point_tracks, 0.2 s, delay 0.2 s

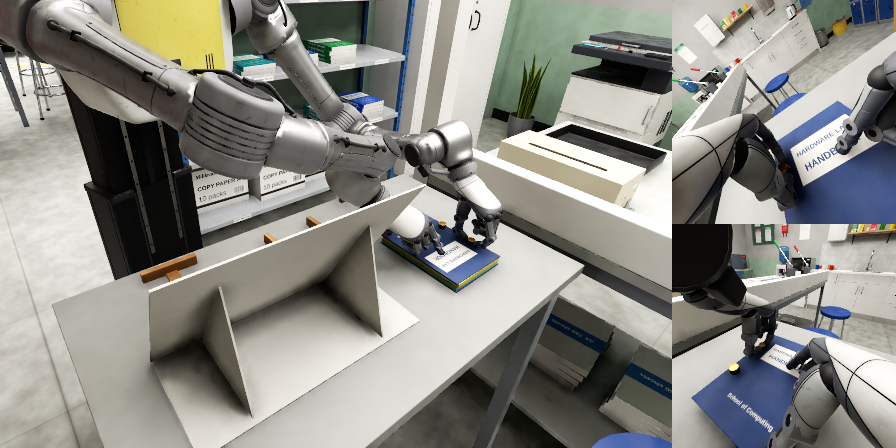R 175 34 927, 25 48 84, 81 37 -45, 76, tips 8 -13 132, 17 111 135, 7 47 81, -11 43 72. L 301 42 941, -2 85 52, -67 -40 62, 7, tips 17 -33 122, 19 -66 123, 7 -47 80, -11 -44 71. Base. Camera 565, 4 -84 -55
0: (408.6, 211.4, 0.826)
1: (395.5, 230.3, 0.949)
2: (434.4, 247.3, 0.905)
3: (0.008, -0.013, 0.132)
4: (0.017, 0.111, 0.135)
5: (0.007, 0.047, 0.081)
6: (-0.011, 0.043, 0.072)
10: (481.0, 194.2, 0.878)
11: (464.8, 239.3, 0.949)
12: (475.3, 244.5, 0.932)
13: (0.017, -0.033, 0.122)
14: (0.019, -0.066, 0.123)
15: (0.007, -0.047, 0.080)
16: (-0.011, -0.044, 0.071)
base: (0.000, 0.000, 0.000)

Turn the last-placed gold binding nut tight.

0: (407.4, 216.3, 0.834)
1: (397.1, 235.8, 0.953)
2: (429.8, 250.3, 0.917)
3: (0.009, -0.006, 0.134)
4: (0.013, 0.098, 0.137)
5: (0.006, 0.047, 0.081)
6: (-0.010, 0.043, 0.071)
10: (483.1, 195.0, 0.880)
11: (470.4, 240.2, 0.951)
12: (471.5, 245.1, 0.934)
13: (0.018, -0.040, 0.120)
14: (0.020, -0.060, 0.120)
15: (0.007, -0.047, 0.077)
16: (-0.011, -0.044, 0.068)
base: (0.000, 0.000, -0.001)
